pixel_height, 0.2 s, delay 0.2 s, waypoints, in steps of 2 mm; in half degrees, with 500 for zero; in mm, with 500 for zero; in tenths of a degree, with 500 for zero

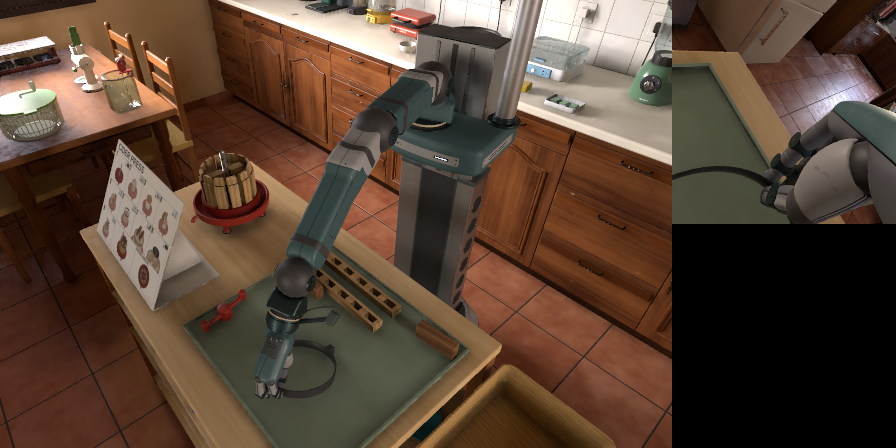R -133 825 503, -2 100 1, -47 0 -88, 0, tips 16 39 123, 22 51 124, 4 52 125. Base. Camera 1715, -1 63 78, 100 2 0

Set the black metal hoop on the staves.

R281370460512498494500t503525488i497485493m501492495 B500500501
